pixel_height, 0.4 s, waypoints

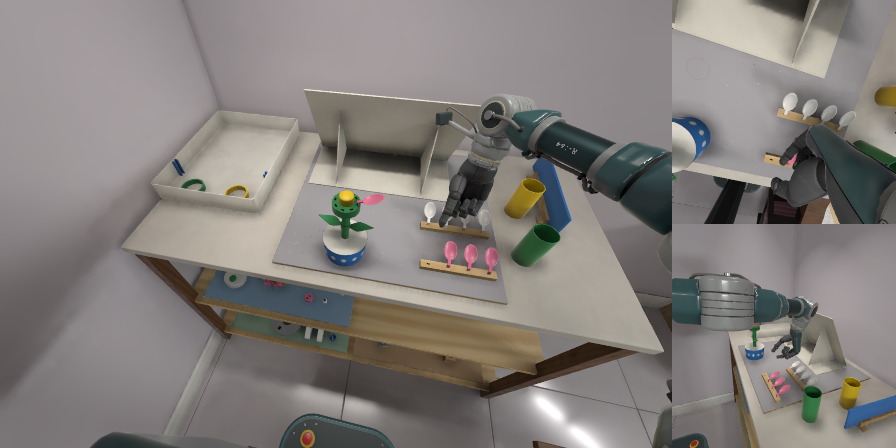R 232 454 379, -45 58 -67, 32 81 49, 10, tips 15 29 125, 15 64 125, 6 44 74, -10 40 66, -21 39 59. Base. Camera 579, 0 78 63, 100 0 0

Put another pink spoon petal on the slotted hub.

R450234063500455501501t500500500i500500500m500499500r500500500l500500499 B500500500
